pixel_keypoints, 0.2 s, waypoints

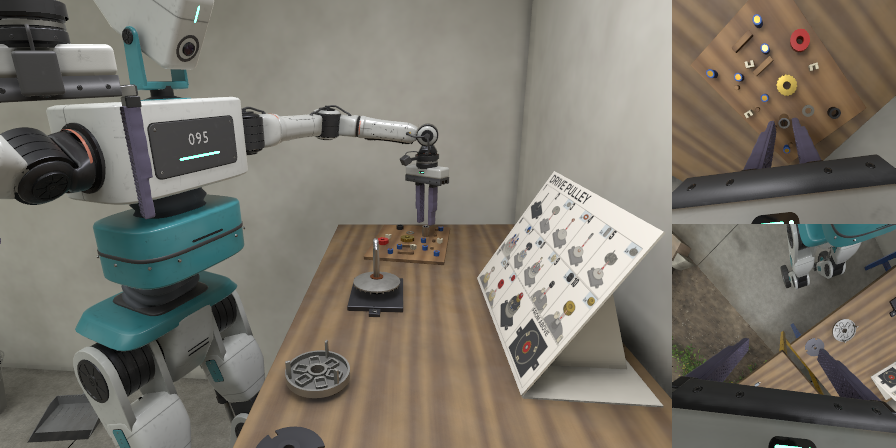R -270 -5 437, 5 95 31, 82 -22 53, 128. L 279 -14 1311, 5 95 30, -65 -20 73, 31. Camera 1273, -5 -95 -30

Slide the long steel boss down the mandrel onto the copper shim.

R209311501 L589437501582492501595496501
